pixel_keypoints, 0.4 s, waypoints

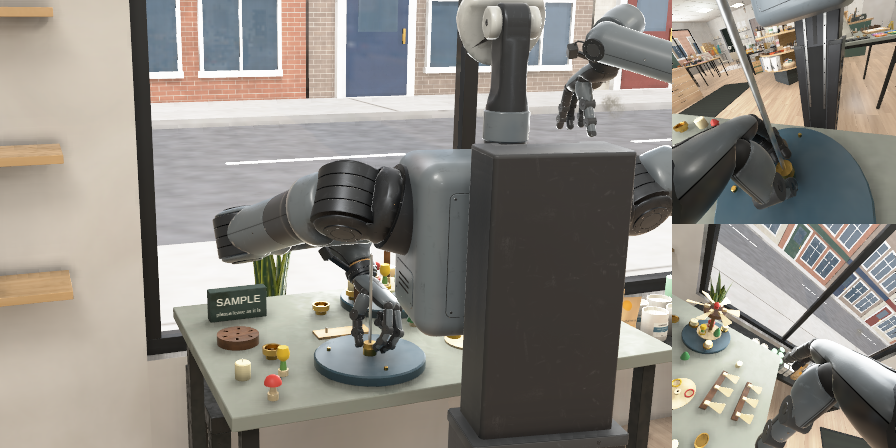R 483 -195 1701, -1 97 24, -17 -24 96, 96, tips 17 -13 122, 29 106 123, 6 107 125, -18 107 121. L 67 232 1664, -21 97 -13, -85 -11 52, 29, tips 16 -23 122, 25 -66 123, 6 -71 124, -13 -42 59. Base. Camera 670, 1 -97 -24

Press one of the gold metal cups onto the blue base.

R744262500751359500726348500t500500500 L545583500519668502547677498t501508501i501488501m500493501r500502507 B500500500
